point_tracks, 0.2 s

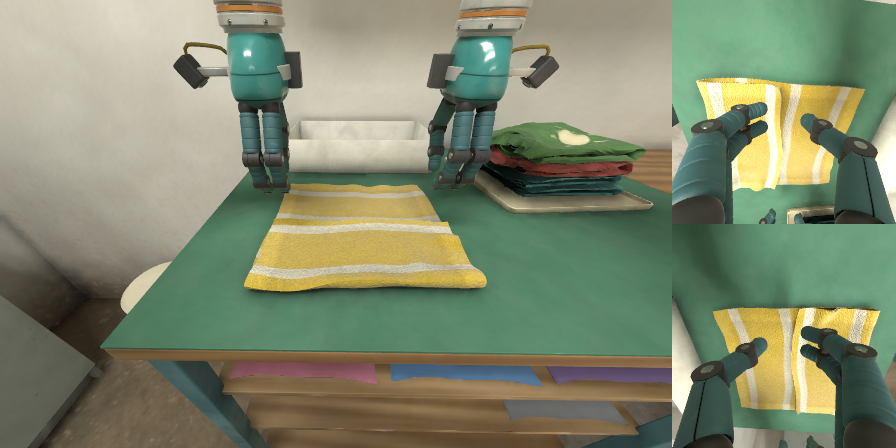R 151 -78 321, 0 77 64, 0 64 -77, 36, tips 0 -27 145, 12 26 146, -12 26 147. L -78 -70 308, 0 77 64, 0 -64 77, 36, tips 0 27 145, 12 -26 146, -12 -26 146. Base. Head 0 36. Camera 216, 0 -81 -58
0: (473.4, 66.6, 0.244)
1: (434.0, 160.2, 0.342)
2: (448.5, 178.0, 0.299)
3: (0.000, -0.027, 0.145)
4: (0.012, 0.026, 0.146)
5: (-0.012, 0.026, 0.147)
10: (259.2, 65.5, 0.232)
11: (281.7, 163.1, 0.330)
12: (273.7, 181.9, 0.286)
13: (0.000, 0.027, 0.145)
14: (0.012, -0.026, 0.146)
15: (-0.012, -0.026, 0.146)
base: (0.000, 0.000, 0.000)
head: (0.002, 0.621)

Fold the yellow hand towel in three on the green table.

0: (473.1, 67.7, 0.245)
1: (433.9, 160.8, 0.343)
2: (448.2, 178.5, 0.300)
3: (0.000, -0.028, 0.145)
4: (0.012, 0.027, 0.146)
10: (259.9, 66.6, 0.233)
11: (282.0, 163.6, 0.331)
12: (274.2, 182.3, 0.287)
base: (0.014, -0.011, -0.002)
head: (0.003, 0.620)
